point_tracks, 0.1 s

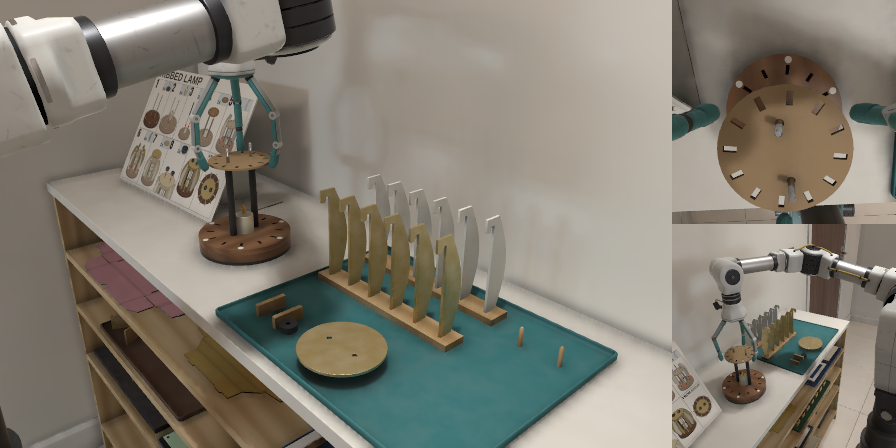R -173 -120 1063, 2 92 39, 12 39 -92, 121, tips 0 -66 199, 58 34 200, -58 34 200. Base. Camera 478, -1 -92 -39
0: (232.9, 89.0, 1.016)
1: (239.7, 145.9, 1.127)
2: (237.1, 168.2, 0.999)
3: (0.000, -0.066, 0.199)
4: (0.058, 0.034, 0.200)
5: (-0.058, 0.034, 0.200)
base: (0.000, 0.000, 0.000)

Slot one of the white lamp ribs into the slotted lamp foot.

0: (232.7, 88.0, 1.016)
1: (239.5, 145.0, 1.128)
2: (236.9, 167.3, 0.998)
3: (0.000, -0.068, 0.199)
4: (0.058, 0.033, 0.200)
